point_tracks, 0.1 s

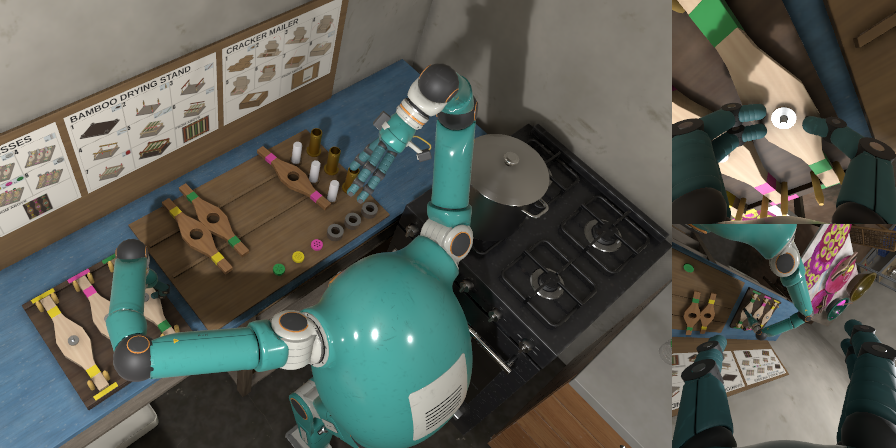R 41 -90 1225, -62 70 34, 1 44 -90, 126, tips 0 -75 146, 12 74 147, -12 74 147. L -509 194 1668, -13 53 84, 99 0 15, 35, tips 0 27 130, 12 -25 131, -12 -25 131. Base. Camera 1600, 13 -54 -83
0: (396.7, 130.0, 1.184)
1: (355.0, 163.2, 1.291)
2: (357.7, 191.3, 1.159)
3: (0.000, -0.075, 0.146)
4: (0.012, 0.074, 0.147)
5: (-0.012, 0.074, 0.147)
10: (137.3, 275.5, 1.568)
11: (153.9, 296.2, 1.672)
12: (132.3, 296.5, 1.664)
13: (0.000, 0.027, 0.130)
14: (0.012, -0.025, 0.131)
15: (-0.012, -0.025, 0.131)
base: (0.000, 0.000, 0.000)

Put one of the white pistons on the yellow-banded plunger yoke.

10: (137.2, 275.5, 1.568)
11: (154.2, 296.2, 1.672)
12: (131.8, 296.5, 1.664)
13: (0.000, 0.028, 0.130)
14: (0.012, -0.027, 0.131)
15: (-0.012, -0.027, 0.130)
